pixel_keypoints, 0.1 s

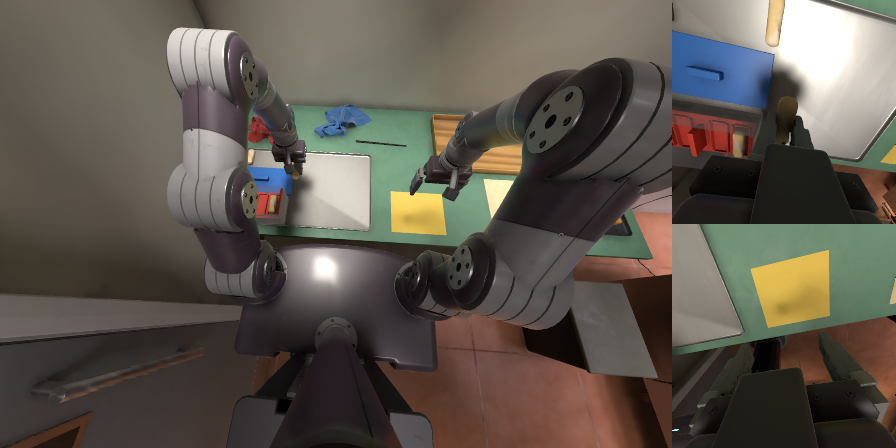R 271 -95 638, 0 36 93, 100 8 -3, 94. L -139 -187 771, 1 35 94, 100 4 -3, 24. Base. Camera 779, 0 -36 -93

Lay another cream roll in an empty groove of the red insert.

R614411500573447500614451500 L436397483450431485441430484 B500500500
